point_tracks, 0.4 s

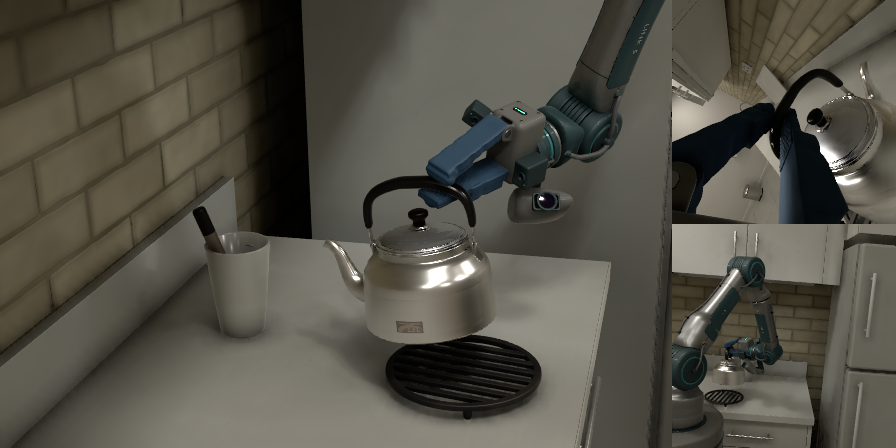R 110 -36 1235, -76 35 -54, -5 80 60, 14. Camera 625, -3 -94 -34
0: (508.8, 155.7, 1.300)
1: (436.7, 178.1, 1.225)
2: (433.5, 203.3, 1.245)

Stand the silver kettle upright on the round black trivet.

0: (541.8, 182.6, 1.302)
1: (484.1, 211.0, 1.218)
2: (479.3, 225.4, 1.230)
